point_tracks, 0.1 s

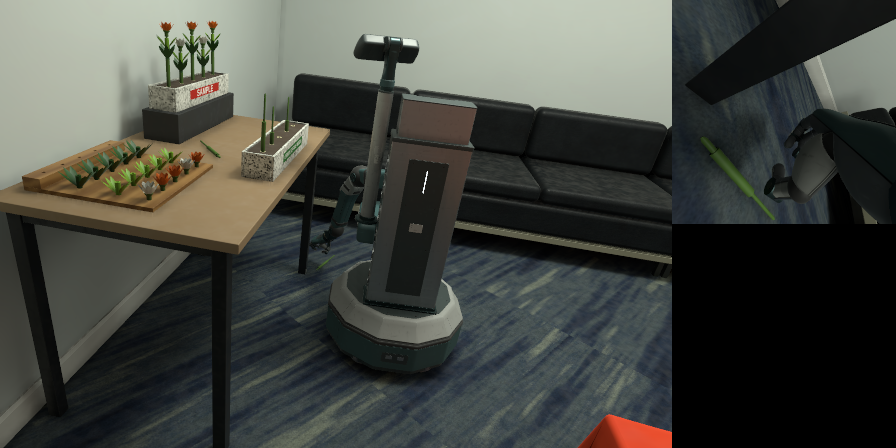R -88 150 2497, 8 69 71, -88 -29 38, 17, tips 17 24 106, 17 70 108, 6 44 74. Base. Camera 1281, 11 -90 -43
0: (316.2, 235.7, 2.411)
1: (321.7, 251.8, 2.490)
2: (315.7, 249.7, 2.504)
3: (0.017, 0.024, 0.106)
4: (0.017, 0.070, 0.108)
5: (0.006, 0.044, 0.074)
base: (0.000, 0.000, 0.000)

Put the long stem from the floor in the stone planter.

0: (315.7, 237.2, 2.412)
1: (321.1, 253.0, 2.492)
2: (315.1, 250.9, 2.505)
